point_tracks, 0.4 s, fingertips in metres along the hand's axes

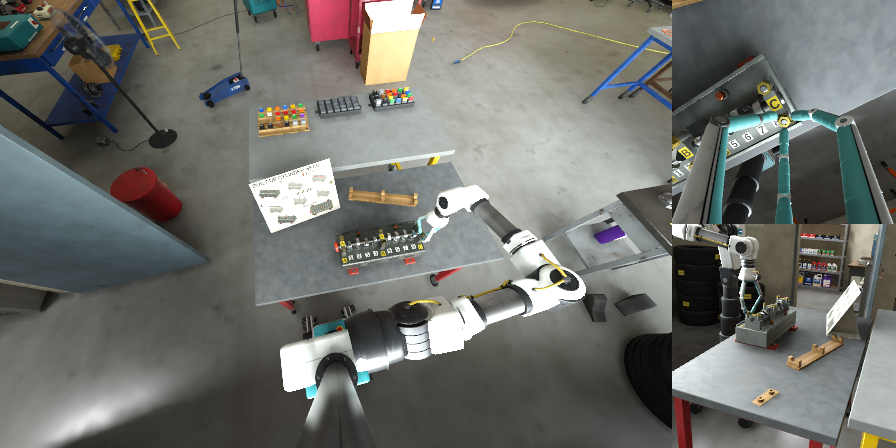R 410 49 1046, 1 46 89, 66 67 -35, 24, tips 0 -18 200, 16 9 199, -16 9 199. Base. Camera 1135, -1 -46 -89
0: (432.5, 221.5, 0.939)
1: (419.0, 230.3, 1.054)
2: (426.5, 236.7, 1.038)
3 thumb: (0.000, -0.018, 0.200)
4 index: (0.016, 0.009, 0.199)
5 middle: (-0.016, 0.009, 0.199)
base: (0.000, 0.000, 0.000)

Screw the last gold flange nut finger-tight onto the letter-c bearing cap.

0: (432.6, 221.4, 0.939)
1: (419.7, 230.8, 1.052)
2: (425.9, 235.9, 1.040)
3 thumb: (0.000, -0.013, 0.199)
4 index: (0.013, 0.007, 0.199)
5 middle: (-0.012, 0.006, 0.199)
